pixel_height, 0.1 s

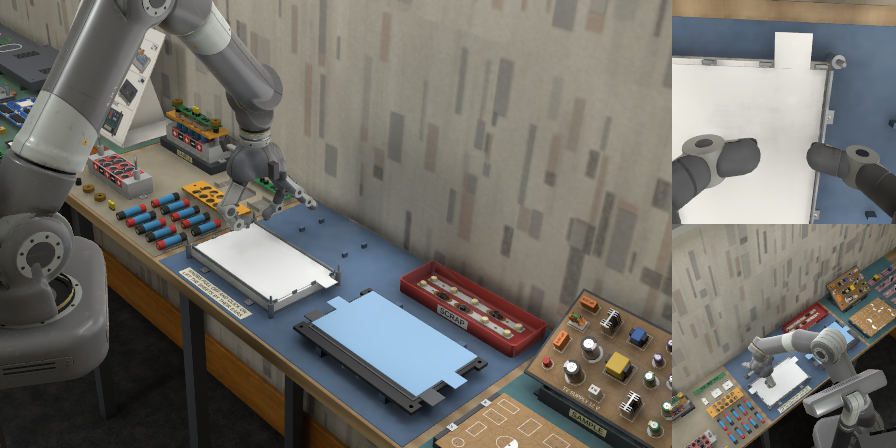R -131 832 1436, 0 100 1, 74 0 67, 32, tips 0 -29 158, 30 124 157, 0 27 160, -30 122 160. Base. Camera 899, 2 50 86, 100 -3 0

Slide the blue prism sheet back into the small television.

R271232067499500500499t500500500i500500500m500500500r500504496 B500500500
